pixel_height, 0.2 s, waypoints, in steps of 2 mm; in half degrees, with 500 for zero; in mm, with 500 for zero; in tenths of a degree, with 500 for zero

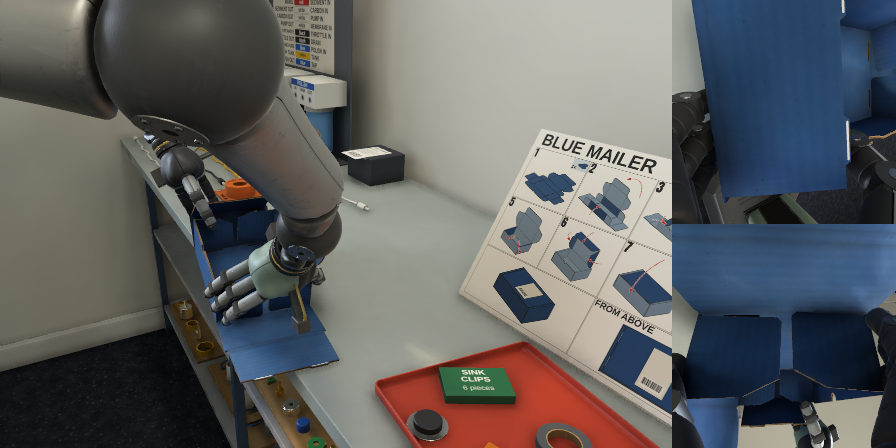R -105 419 730, -32 73 61, -88 2 -47, 126, tips 0 -85 139, 23 69 147, 0 80 143, -23 83 141. L -230 384 929, 48 81 -35, 16 -47 -87, 70, tips 0 39 146, 23 -52 147, 0 -49 148, -23 -47 148. Base. Camera 1265, 0 39 92, 100 0 0

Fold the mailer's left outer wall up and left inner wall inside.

R266291423500500500500t500506503i500497501m500497502r500490505 L216222442501501490480t500489499i500510501m500506501r500505501 B500500500
